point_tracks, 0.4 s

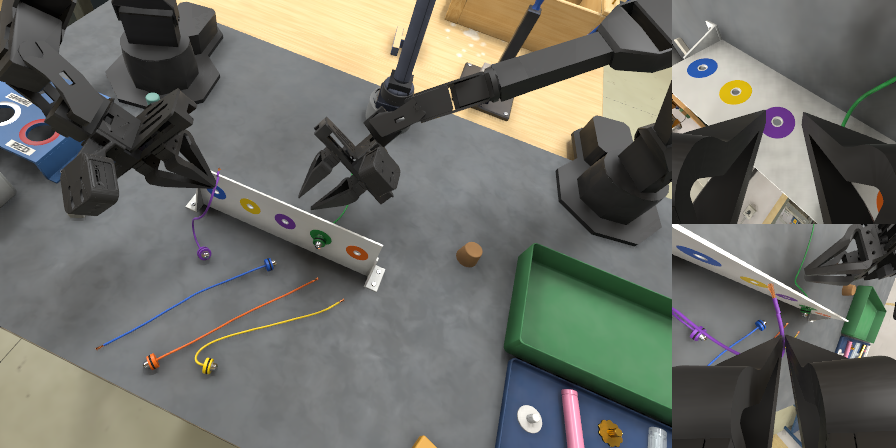R -164 -53 495, 58 45 68, 82 -37 -44, 2. L -39 -39 605, -75 60 29, 66 63 41, 26. Camera 565, 14 -53 -84
0: (114.6, 121.7, 0.413)
1: (199.9, 184.8, 0.500)
2: (211.6, 177.6, 0.490)
10: (369.5, 147.5, 0.570)
11: (319.6, 207.7, 0.615)
12: (299.1, 188.1, 0.596)

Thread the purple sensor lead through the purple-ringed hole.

0: (154.0, 209.6, 0.460)
1: (236.0, 244.3, 0.542)
2: (243.6, 243.3, 0.528)
10: (369.6, 147.6, 0.570)
11: (319.7, 207.7, 0.615)
12: (299.2, 188.1, 0.596)
